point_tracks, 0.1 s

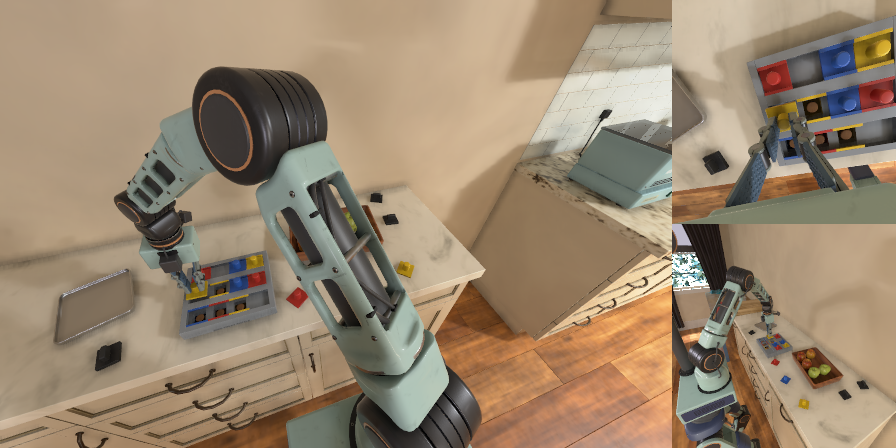R -369 156 645, -10 70 71, 94 -15 29, 18. Base. Camera 637, 0 -73 -68
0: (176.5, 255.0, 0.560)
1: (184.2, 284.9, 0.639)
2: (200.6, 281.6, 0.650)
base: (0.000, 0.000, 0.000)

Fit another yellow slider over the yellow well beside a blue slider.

0: (177.9, 257.7, 0.565)
1: (187.3, 286.6, 0.645)
2: (199.6, 284.1, 0.654)
